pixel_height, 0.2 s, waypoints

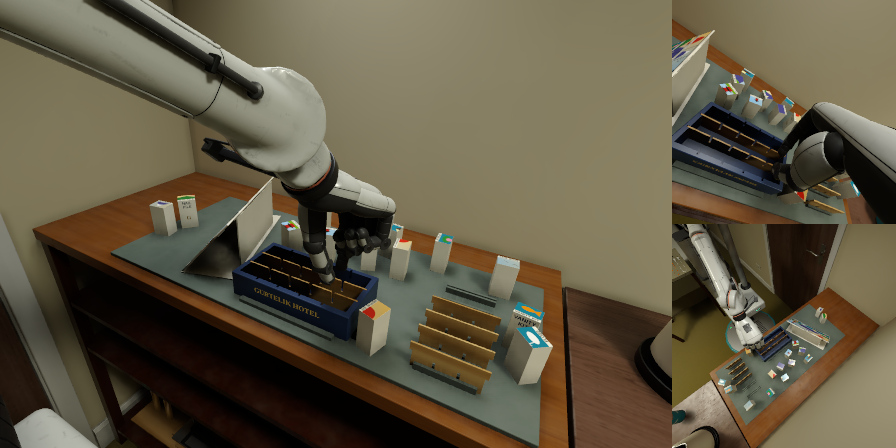R 15 320 473, 4 100 5, 58 -6 82, 4, tips 21 48 176, 23 86 178, 9 61 105, -14 56 92, -30 56 84. Base. Camera 436, 2 46 89, 100 -5 0

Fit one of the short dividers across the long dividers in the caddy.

R364279116499500499500t500500500i500500500m500500500r500501502l501499500 B500500500
